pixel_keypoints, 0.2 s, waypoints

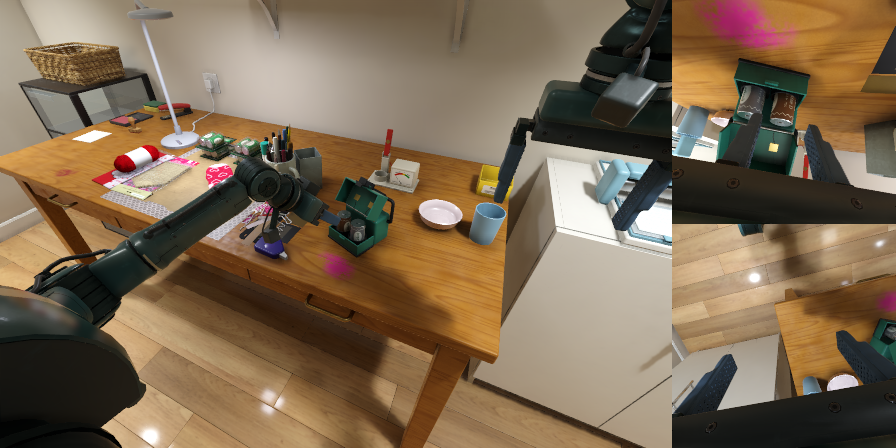R 253 -23 349, 0 78 62, -90 -27 34, 110. L -22 -22 687, 53 26 81, -67 -46 58, 48. Camera 509, 0 -78 -62

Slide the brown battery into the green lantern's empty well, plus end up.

R781302500 L445444451468458474498490441
